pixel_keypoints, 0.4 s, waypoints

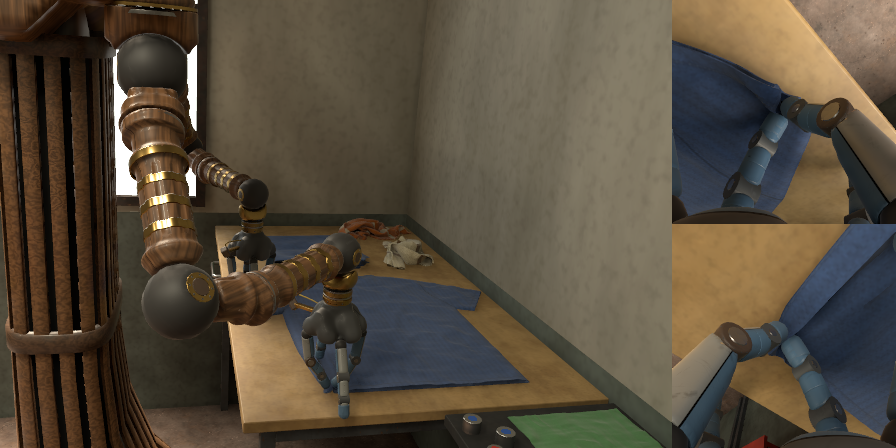R -11 329 1327, -7 96 27, 97 1 23, 0, tips 0 -9 180, 119 0 175, 0 10 179, -121 0 175. L -241 190 1770, -7 96 26, -97 0 -24, 0, tips 0 9 180, 125 0 173, 0 -9 180, -125 0 173. Base. Camera 1484, 7 -96 -26

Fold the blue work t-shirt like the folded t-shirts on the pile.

R501646500490725499499725499t500534475i497500501m500457462r502500501 L418524496412585496419584496t500466475i492500504m500546460r508500504 B500500500
